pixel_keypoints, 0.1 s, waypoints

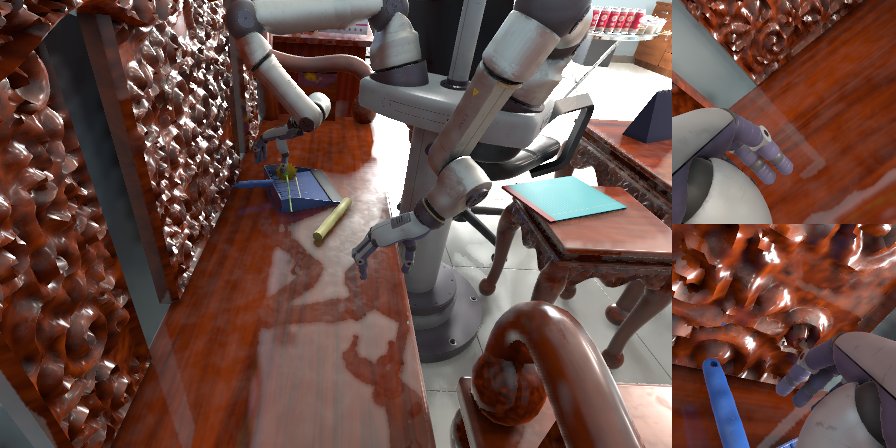R -210 -193 1274, -20 82 54, -87 -40 29, 75, tips 16 7 137, 27 99 138, 5 99 138, -16 98 134. L 106 91 851, -5 82 56, 100 6 0, 73, tips 17 -8 137, 27 -96 138, 6 -98 138, -16 -98 134. Camera 679, 5 -82 -57

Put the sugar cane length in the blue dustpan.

R435356494440416492422402497t500507500i499489500m500488500r501489500 L546479555556547549523543553t500490500i499508500m500512500r501511500
